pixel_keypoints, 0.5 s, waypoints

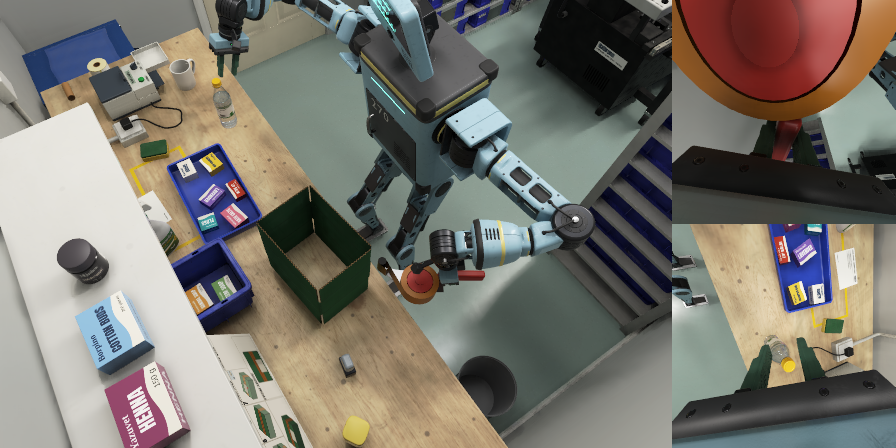R -348 -487 1522, -22 68 70, -80 28 -52, 36. L 336 155 1391, 30 46 83, 2 -88 48, 22. Base. Camera 1398, -2 -49 -87

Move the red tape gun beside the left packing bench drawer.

R394218500 L609553499612573496613582503 B518578475
